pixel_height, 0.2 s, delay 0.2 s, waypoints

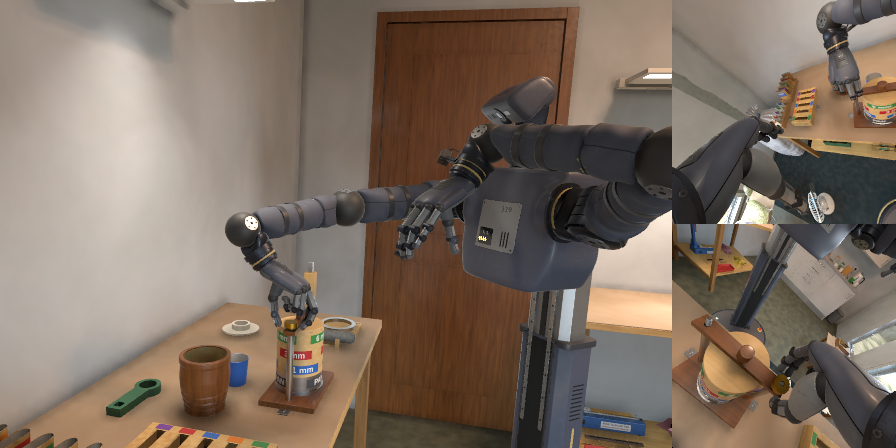R -81 337 989, 0 100 0, 100 0 -7, 38, tips 15 20 124, 24 73 125, 6 73 125, -10 40 66, -21 39 59. L 174 145 852, 0 100 0, 91 0 42, 96, tips 15 12 123, 21 -106 124, 4 -106 125, -13 -107 122, -28 -104 102. Base. Camera 528, 1 12 99, 100 -4 0

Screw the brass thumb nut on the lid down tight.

R290320191500509500483t500506500i499495500m500494500r500500500l500500499 L428248382 B501500500
